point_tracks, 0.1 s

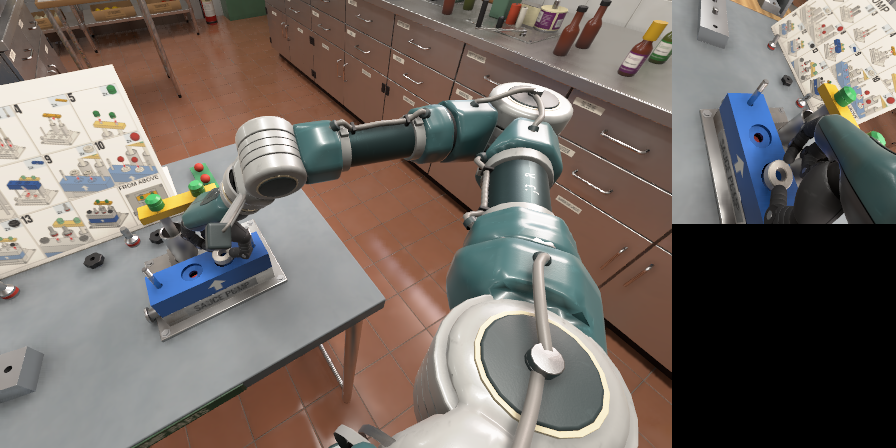R -183 46 498, -2 66 75, -97 -20 15, 16, tips 17 25 107, 18 66 109, 6 45 63, -10 43 56, -22 42 51. Base. Head -47 49. Camera 1345, 0 -66 -75
0: (199.6, 198.0, 0.408)
1: (232.3, 253.9, 0.495)
2: (212.2, 249.3, 0.501)
3: (0.017, 0.025, 0.107)
4: (0.018, 0.066, 0.109)
5: (0.006, 0.045, 0.063)
6: (-0.010, 0.043, 0.056)
7: (-0.022, 0.042, 0.051)
base: (0.000, 0.000, 0.000)
head: (-0.815, 0.847)

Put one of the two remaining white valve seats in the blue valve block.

0: (200.4, 198.0, 0.409)
1: (228.1, 252.6, 0.498)
2: (216.5, 249.9, 0.501)
3: (0.017, 0.028, 0.104)
4: (0.019, 0.057, 0.105)
5: (0.007, 0.045, 0.062)
